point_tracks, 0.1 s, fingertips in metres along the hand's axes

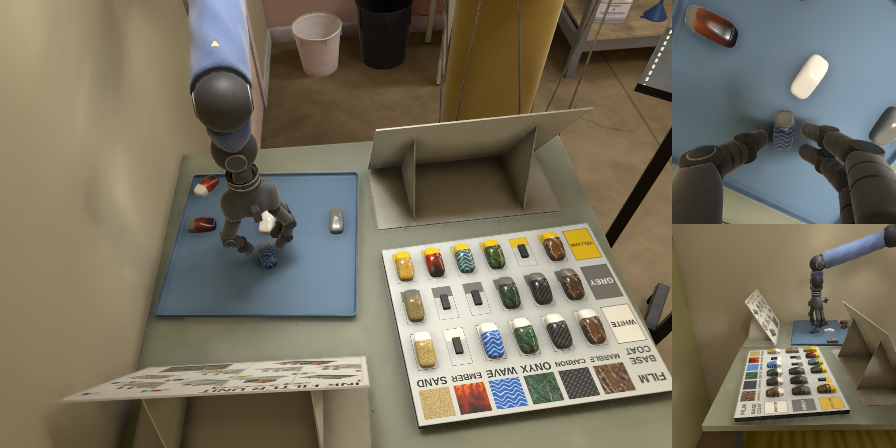R -152 36 1034, 6 61 79, 91 -36 20, 40, tips 0 -32 177, 15 30 178, -15 31 178. Base. Camera 886, -6 -61 -79
0: (250.3, 203.1, 0.940)
1: (247.9, 245.5, 1.028)
2: (275.4, 234.9, 1.041)
3 thumb: (0.000, -0.032, 0.177)
4 index: (0.015, 0.030, 0.178)
5 middle: (-0.015, 0.031, 0.178)
base: (0.000, 0.000, 0.000)

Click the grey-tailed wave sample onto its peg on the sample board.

0: (251.1, 204.1, 0.942)
1: (248.4, 246.3, 1.030)
2: (275.9, 235.8, 1.043)
